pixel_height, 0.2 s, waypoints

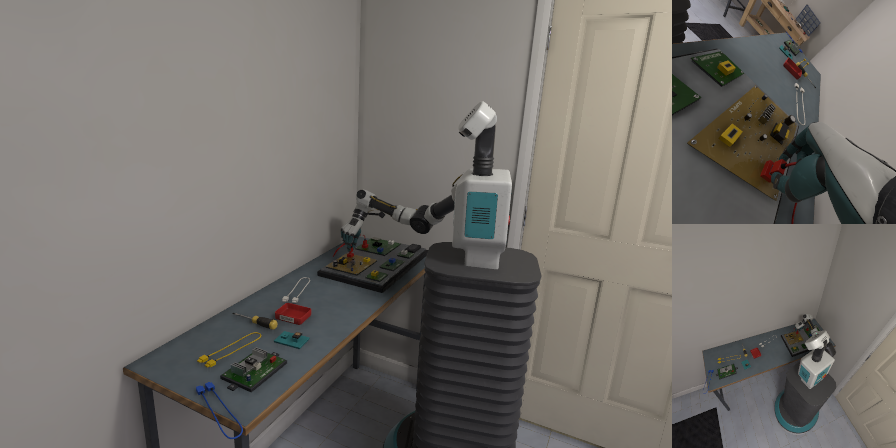R 76 804 2102, -12 99 3, -52 -4 -85, 7, tips 16 32 124, 15 62 125, 7 45 63, -10 43 56, -22 42 51. Base. Camera 888, 0 31 95, 100 -1 0

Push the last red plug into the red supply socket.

R350247084507493496493t501507498i501492498m500500500r500500500l500500501 B500500500
